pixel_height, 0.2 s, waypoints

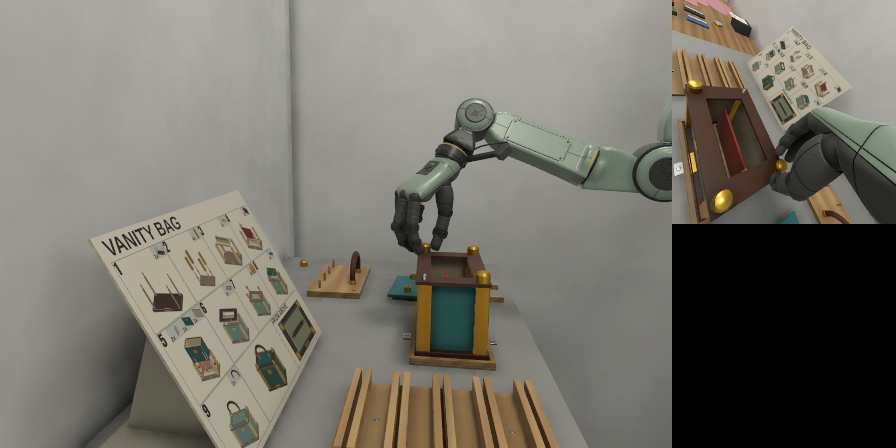R 169 217 965, 0 100 1, -90 0 -44, 28, tips 19 33 149, 31 79 150, 8 80 150, -13 48 80. Base. Camera 373, 0 18 98, 100 1 0

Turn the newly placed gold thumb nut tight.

R424242156500461499499t500500500i500501501m500501500r500500500 B500500500
